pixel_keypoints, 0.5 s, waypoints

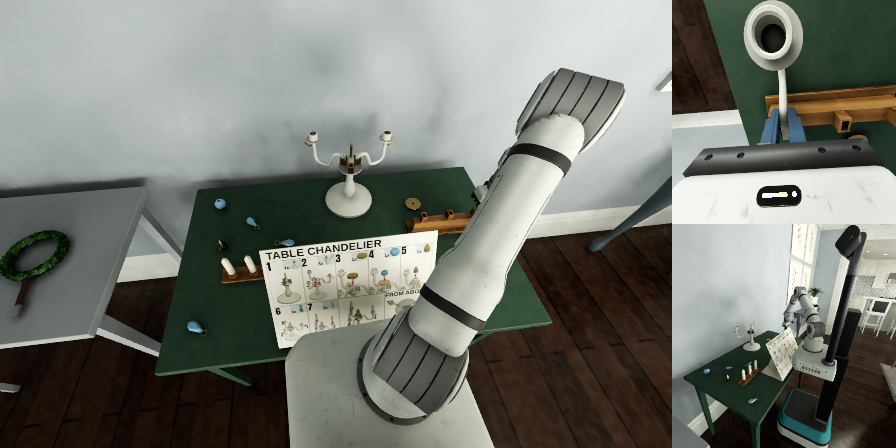R 473 -30 907, 1 59 81, -99 10 -6, 11. Base. Head -10 54. Camera 1568, 0 -59 -81

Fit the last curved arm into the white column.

R663418430648461438642462438 B500500500
